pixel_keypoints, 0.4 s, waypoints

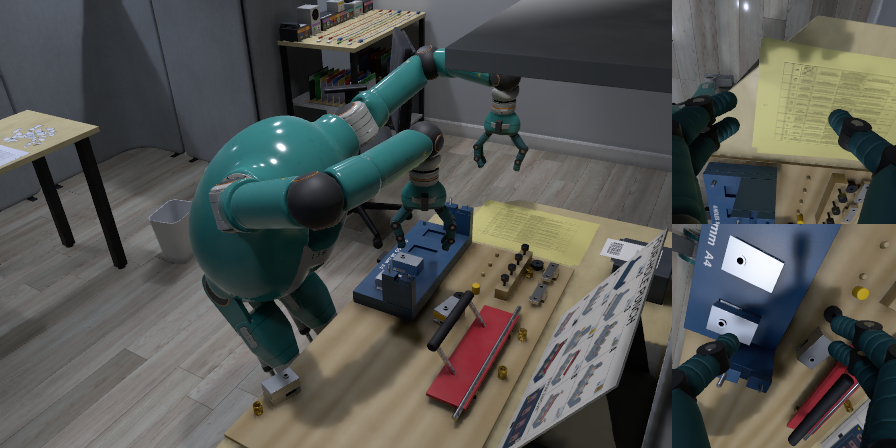R 187 37 1266, 7 85 52, 99 -2 -10, 75, tips 0 -46 145, 12 45 146, -12 45 147. L 433 -161 1574, 7 86 51, 87 19 -45, 75, tips 0 46 145, 12 -46 146, -12 -46 146. Base. Camera 852, -7 -85 -52

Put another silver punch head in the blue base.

R605477462583563445623541482t500500500i500500500m500500500 L664345500680412499643404501t500500500i500500500m500500500 B500500500
